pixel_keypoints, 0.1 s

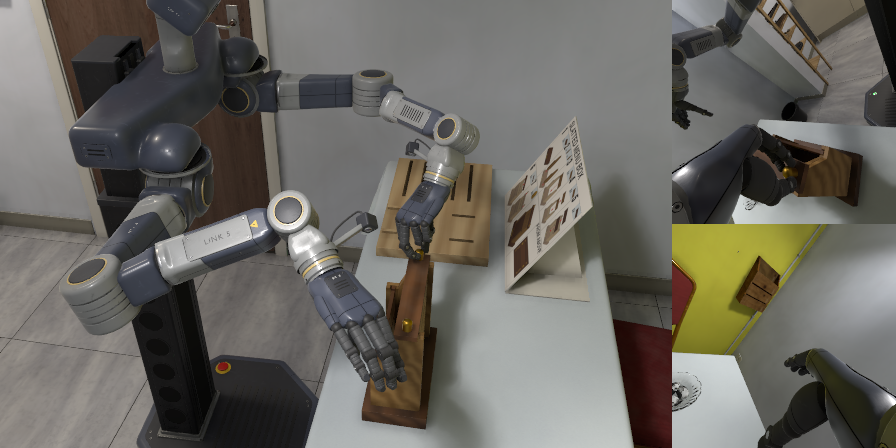R 53 192 949, 24 94 23, 45 10 -89, 96, tips 15 -12 123, 21 106 124, 4 106 125, -13 107 122, -28 104 102. L 161 52 1349, 14 90 41, 79 -35 50, 11, tips 14 -30 125, 25 -55 126, 6 -57 125, -11 -43 56, -22 -42 51. Base. Camera 1084, -3 -81 -58

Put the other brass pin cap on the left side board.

R517586500t500500500r500500500l500500500 L574454500587532501573543499t500502500i499497500m500497500r500500500l501501501 B500500500
